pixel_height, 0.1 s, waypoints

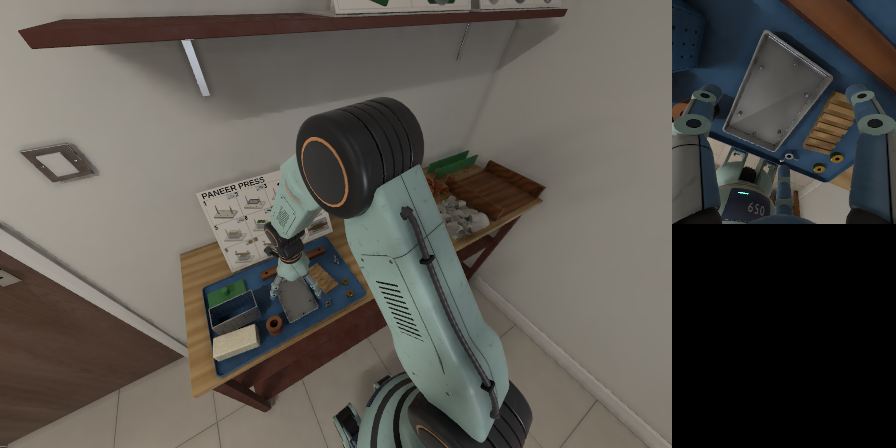R -122 646 366, 1 100 -1, 85 0 52, 142, tips 0 -82 147, 71 41 147, -71 41 147. Base. Camera 712, 0 71 70, 100 0 0

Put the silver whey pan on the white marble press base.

R298286046501500500500t500500500i500500500m500500500 B500500500
